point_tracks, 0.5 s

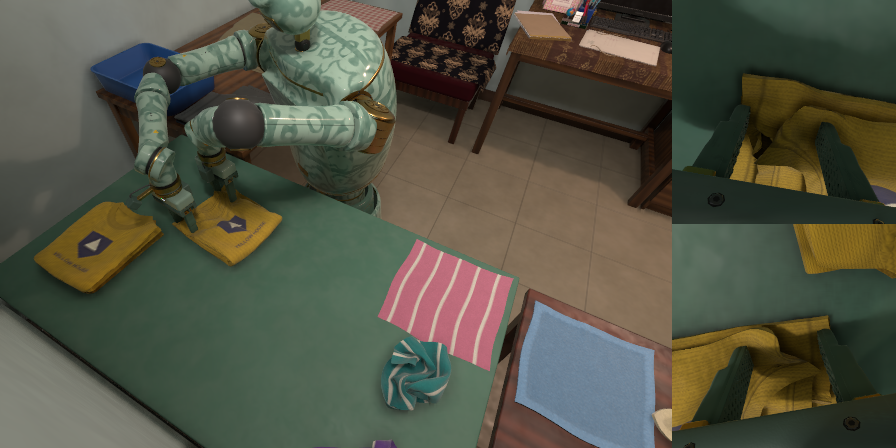R -405 -3 977, 2 67 74, -82 -42 40, 54. L -322 -90 1052, 1 67 74, 81 42 -40, 54. Base. Camera 1541, 3 -64 -77
0: (168.3, 188.8, 0.887)
1: (193.5, 227.6, 0.962)
2: (175.5, 216.2, 0.991)
10: (213.1, 158.9, 0.963)
11: (232.9, 197.2, 1.037)
12: (215.1, 187.1, 1.067)
base: (0.000, 0.000, 0.000)

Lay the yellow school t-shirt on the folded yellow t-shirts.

0: (169.9, 191.0, 0.891)
1: (193.1, 228.4, 0.968)
2: (179.0, 219.5, 0.991)
10: (214.0, 161.3, 0.966)
11: (232.0, 198.1, 1.043)
12: (218.4, 190.5, 1.067)
